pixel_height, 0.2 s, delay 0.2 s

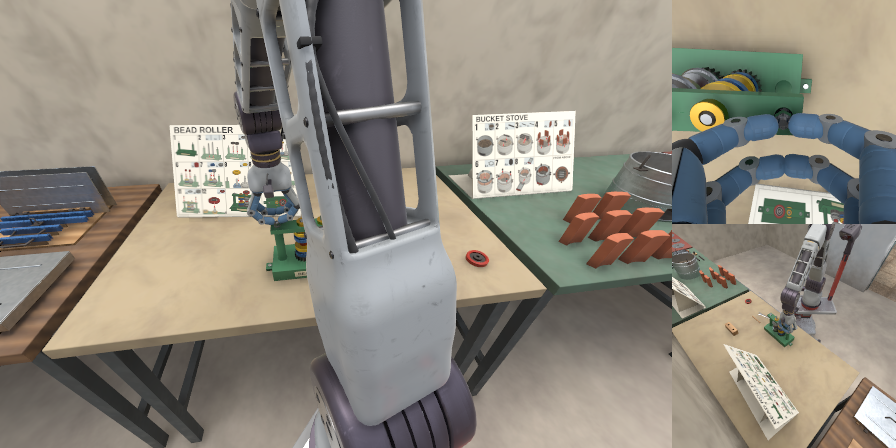R -146 384 530, 0 100 0, -98 0 -21, 7, tips 18 -12 130, 18 12 131, -18 6 130, -18 -6 129. Head -56 37. Camera 530, 0 60 80, 100 0 0

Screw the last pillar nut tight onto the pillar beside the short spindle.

R282220145500609500493t500511493i500483489m500487491r500513492 E501500
